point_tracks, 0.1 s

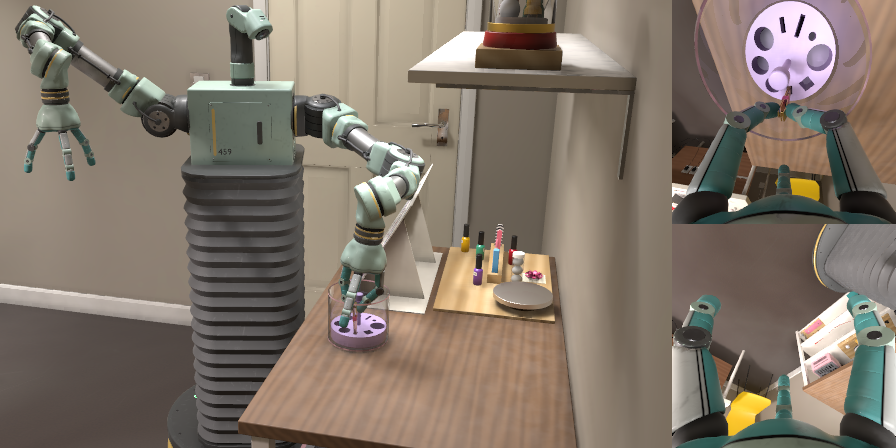R -633 -132 1671, 0 95 31, 100 0 0, 142, tips 0 -82 147, 71 41 147, -71 41 147. L 41 172 1500, -15 93 32, 96 6 28, 67, tips 0 10 146, 10 -8 148, -89 -51 135. Base. Camera 730, 1 -95 -31
0: (56.6, 115.0, 1.634)
1: (27.7, 166.2, 1.671)
2: (97.6, 166.5, 1.672)
3: (0.000, -0.082, 0.147)
4: (0.071, 0.041, 0.147)
5: (-0.071, 0.041, 0.147)
10: (364.2, 252.5, 1.461)
11: (374.3, 305.9, 1.512)
12: (334.7, 304.8, 1.487)
13: (0.000, 0.010, 0.146)
14: (0.010, -0.008, 0.148)
15: (-0.089, -0.051, 0.135)
base: (0.000, 0.000, 0.000)

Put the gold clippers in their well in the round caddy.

0: (56.6, 114.9, 1.634)
1: (27.7, 166.2, 1.671)
2: (97.5, 166.5, 1.672)
10: (364.0, 255.4, 1.463)
11: (370.7, 308.6, 1.512)
12: (337.8, 307.7, 1.491)
13: (0.000, 0.002, 0.142)
14: (0.001, 0.004, 0.142)
15: (-0.088, -0.051, 0.135)
